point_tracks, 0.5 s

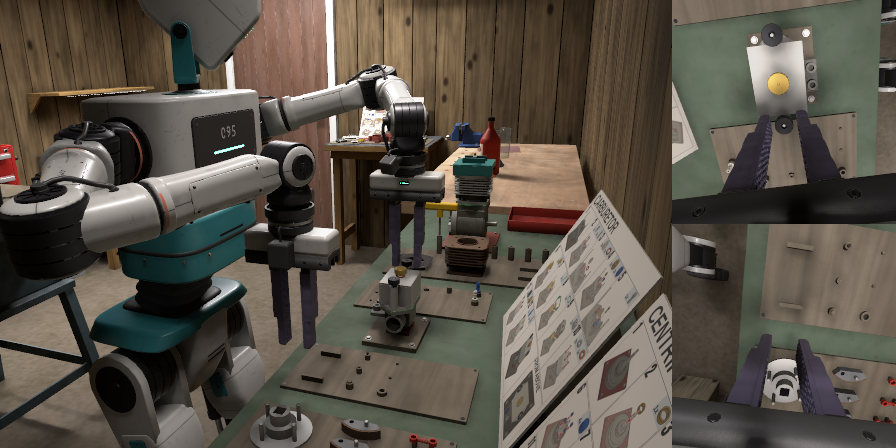R -58 167 811, 3 96 28, 93 7 -36, 29. L 133 67 1023, 3 96 28, -94 -7 34, 29. Base. Camera 480, -3 -96 -28
0: (291.8, 259.3, 0.778)
1: (281.6, 332.8, 0.820)
2: (311.3, 337.5, 0.802)
10: (406.1, 196.4, 0.989)
11: (393.2, 257.4, 1.031)
12: (418.7, 259.7, 1.015)
base: (0.000, 0.000, 0.000)

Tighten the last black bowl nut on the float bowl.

0: (291.9, 259.4, 0.778)
1: (281.7, 332.9, 0.820)
2: (311.3, 337.6, 0.802)
10: (406.2, 196.4, 0.989)
11: (397.4, 258.1, 1.027)
12: (414.3, 259.0, 1.019)
